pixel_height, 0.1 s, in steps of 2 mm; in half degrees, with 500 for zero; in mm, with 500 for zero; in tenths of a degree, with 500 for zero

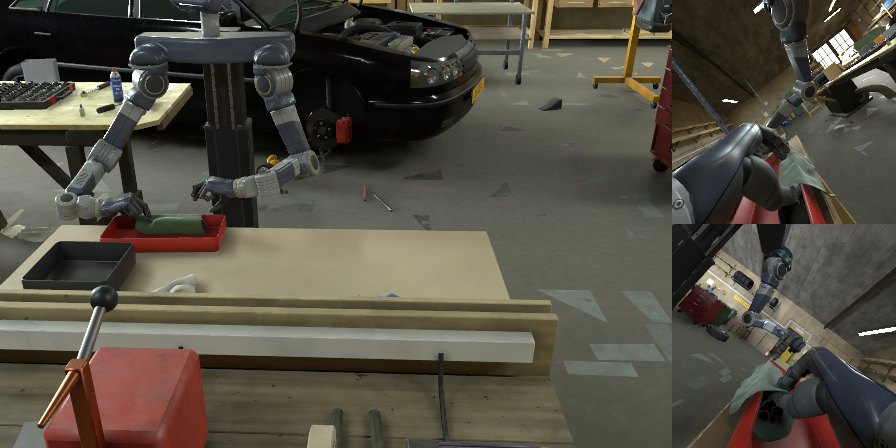R -611 868 1907, 71 70 11, 69 -72 11, 0, tips 14 38 125, 21 49 125, 7 49 125, -10 43 56, -22 42 51. L -428 831 1937, -62 77 13, 76 64 -16, 45, tips 15 -17 125, 24 -77 125, 7 -77 125, -10 -41 66, -21 -39 59. Base. Camera 1744, 0 43 90, 100 1 0

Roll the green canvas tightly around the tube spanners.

R146216438t504529487i498484493m497488493r500500500l501500500 L203204455500503500499t500500500i500499500m500500499r500500499l500500500 B500500500
